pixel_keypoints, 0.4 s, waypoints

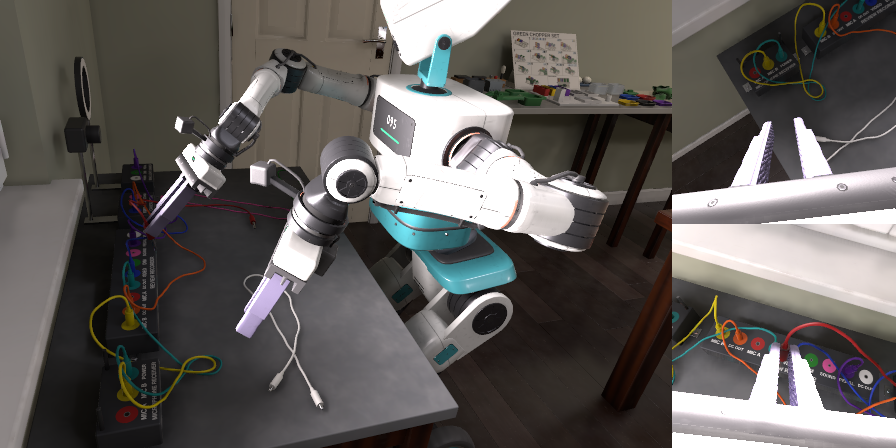R -349 5 956, -65 76 6, -46 -46 76, 13. L -116 128 687, -50 73 45, 11 -47 88, 30. Base. Camera 1370, 9 -88 -47

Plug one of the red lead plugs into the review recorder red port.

R345475502303551467298544454 B500500500
